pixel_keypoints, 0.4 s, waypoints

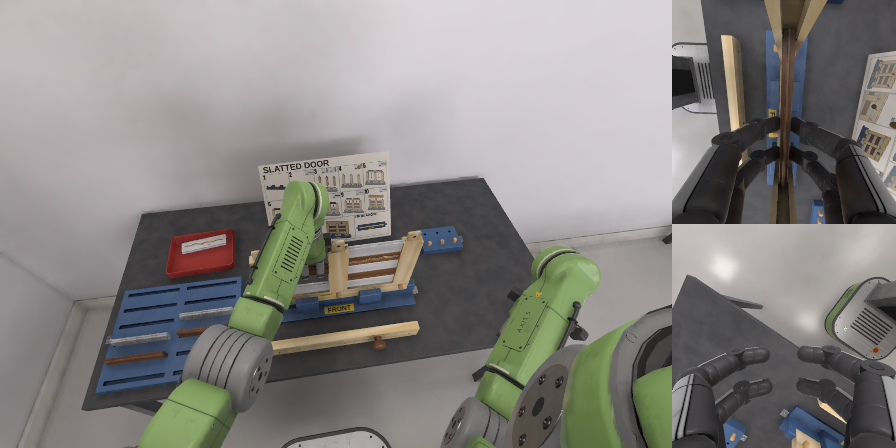R 417 245 725, 11 64 76, -72 58 -38, 25, tips 18 -20 131, 18 20 131, -18 20 130, -18 -20 131. L -61 114 806, -1 62 78, -16 -77 61, 4, tips 18 11 146, 18 -9 147, -18 -10 146, -18 10 146. Base. Head -9 52. Camera 1639, 0 -62 -78

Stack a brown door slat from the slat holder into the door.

R698622500682649498675665502t500500499i500500500m500499500r500500500 L474543554476575545477583552t500485493i500523488m500523487r500477488 B500500500
